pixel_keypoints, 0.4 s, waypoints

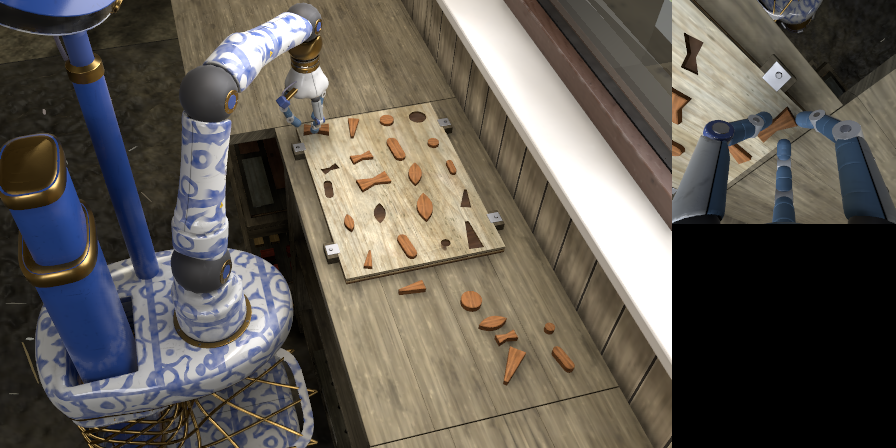R -60 -228 1663, 2 67 75, -49 -64 59, 33, tips 0 -24 147, 21 12 147, -22 13 147. Base. Camera 1943, 0 -66 -75

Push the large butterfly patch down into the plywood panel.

R473278499481351502472337496t500509499i493496499m509495499 B500500500
